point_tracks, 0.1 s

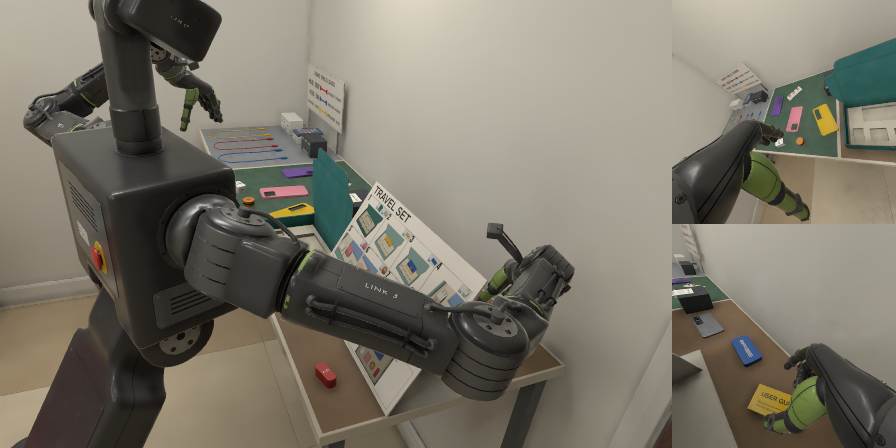R 312 144 971, -44 60 66, 60 -36 72, 50, tips 15 3 125, 15 91 125, 6 43 74, -10 40 66, -21 39 59. L -349 -264 1211, -5 88 47, -56 36 -75, 96, tips 15 12 123, 21 -106 124, 4 -106 125, -13 -107 122, -28 -104 102. Base. Camera 680, 6 -88 -47
0: (525.6, 260.5, 0.891)
1: (478.3, 300.1, 0.946)
2: (490.5, 284.7, 0.996)
3: (0.015, 0.003, 0.125)
4: (0.015, 0.091, 0.125)
5: (0.006, 0.043, 0.074)
6: (-0.010, 0.040, 0.066)
7: (-0.021, 0.039, 0.059)
10: (196.9, 73.6, 1.155)
11: (182.9, 125.8, 1.168)
12: (217.5, 117.0, 1.255)
13: (0.015, 0.012, 0.123)
14: (0.021, -0.106, 0.124)
15: (0.004, -0.106, 0.125)
16: (-0.013, -0.107, 0.122)
17: (-0.028, -0.104, 0.102)
base: (0.000, 0.000, 0.000)

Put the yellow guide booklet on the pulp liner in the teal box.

0: (523.5, 269.5, 0.903)
1: (476.9, 308.2, 0.958)
2: (489.2, 292.4, 1.008)
3: (0.015, 0.002, 0.125)
6: (-0.010, 0.040, 0.065)
10: (197.0, 73.6, 1.155)
11: (183.0, 125.8, 1.168)
12: (217.6, 117.0, 1.255)
